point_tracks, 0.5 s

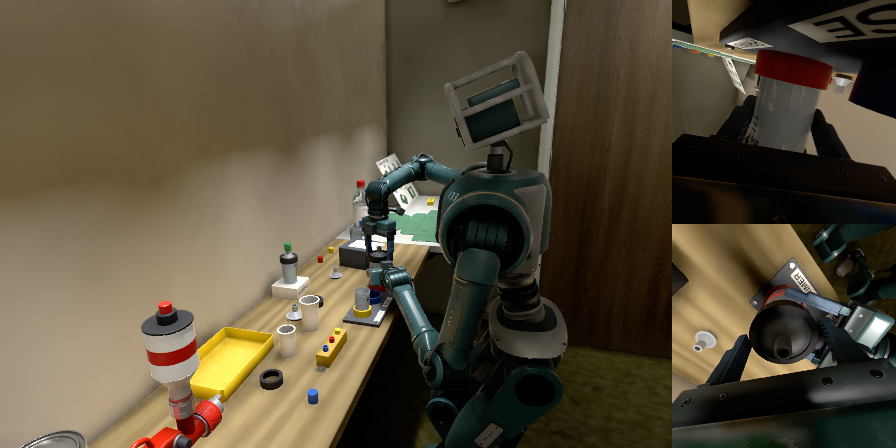R 141 98 1370, 4 96 27, 64 18 -75, 86. L 145 156 1383, -14 -3 99, -99 9 -14, 65. Base. Camera 606, -5 -96 -28
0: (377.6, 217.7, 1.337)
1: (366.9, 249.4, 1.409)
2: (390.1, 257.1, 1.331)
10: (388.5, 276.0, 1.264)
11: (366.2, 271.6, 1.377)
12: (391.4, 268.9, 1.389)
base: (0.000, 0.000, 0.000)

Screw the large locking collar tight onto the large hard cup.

0: (377.6, 217.8, 1.337)
1: (368.6, 250.0, 1.404)
2: (388.4, 256.6, 1.336)
10: (388.5, 276.1, 1.265)
11: (367.6, 271.4, 1.378)
12: (389.9, 269.1, 1.389)
